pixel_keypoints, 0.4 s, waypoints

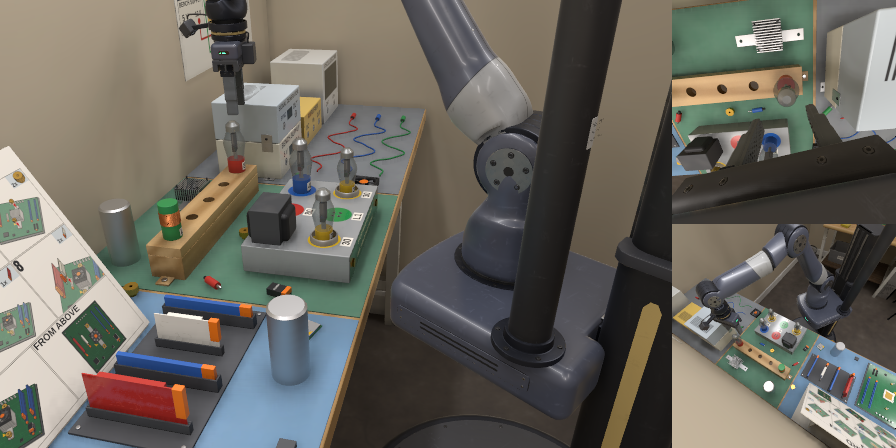R -193 -233 1092, 2 88 47, 3 -47 88, 56. Base. Camera 517, -2 -88 -48

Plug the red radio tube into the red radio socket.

R387231511391334512397317511 B500500500
